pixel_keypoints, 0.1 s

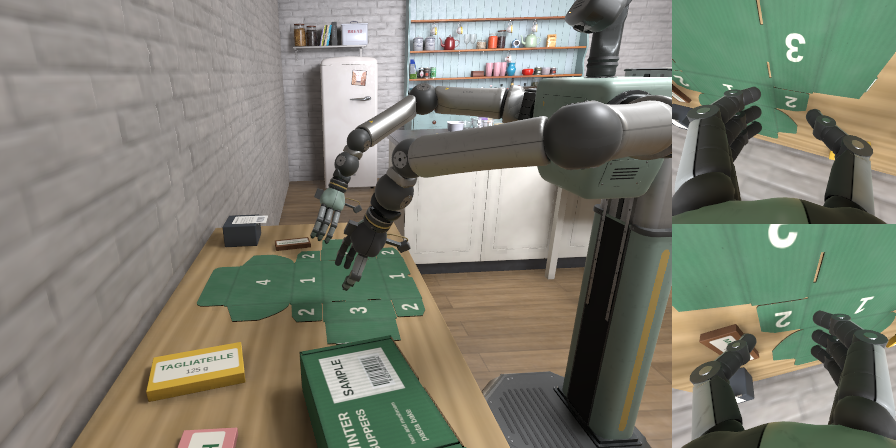R -52 31 1320, -36 93 4, 15 10 -98, 65, tips 0 -43 145, 23 41 147, 0 41 146, -23 41 146. L 28 112 965, -38 76 53, -5 55 -83, 53, tips 0 36 145, 23 -35 147, 0 -34 147, -23 -34 147. Base. Camera 541, -3 -94 -34

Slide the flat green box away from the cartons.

R496460500481511504484517497t500500500i500500500m500500500r500500500 L512535507491609504492574509t500500500i500500500m500500500r500500501
